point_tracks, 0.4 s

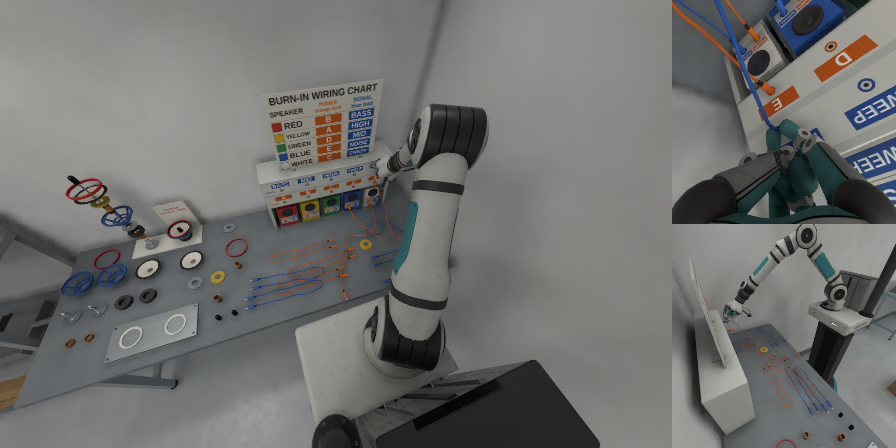R 193 -232 1010, -20 -4 98, -22 -97 -8, 22, tips 0 36 64, -15 13 84, 6 -5 139, -13 -5 140, 15 3 79. Base. Camera 919, 0 -61 -79
0: (389.4, 166.0, 0.893)
1: (378.8, 176.1, 1.012)
2: (376.8, 167.0, 1.009)
3: (0.000, 0.036, 0.064)
4: (-0.015, 0.013, 0.084)
5: (0.006, -0.005, 0.139)
6: (-0.013, -0.005, 0.140)
7: (0.015, 0.003, 0.079)
base: (0.000, 0.000, 0.000)

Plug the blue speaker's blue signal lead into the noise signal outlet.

0: (389.1, 166.2, 0.894)
1: (378.0, 174.4, 1.012)
2: (376.9, 168.8, 1.010)
3: (0.000, 0.033, 0.091)
4: (0.006, -0.002, 0.024)
5: (-0.001, 0.004, 0.141)
6: (-0.005, 0.010, 0.145)
7: (-0.005, 0.005, 0.020)
